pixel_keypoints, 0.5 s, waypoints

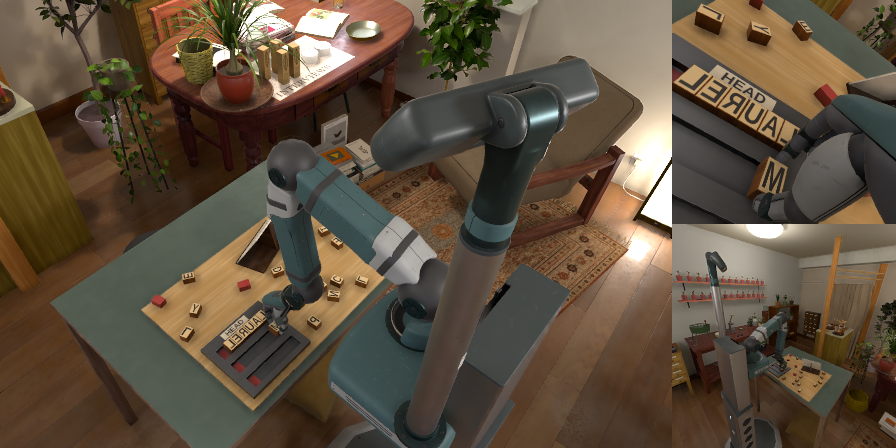R -162 271 1400, -4 81 58, -68 -45 58, 19, tips 15 22 125, 15 68 126, 6 44 68. Base. Camera 1247, 3 -69 -72

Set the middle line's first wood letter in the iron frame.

R441604502443653509437645502t500505499i501496498m500500501 B500500500
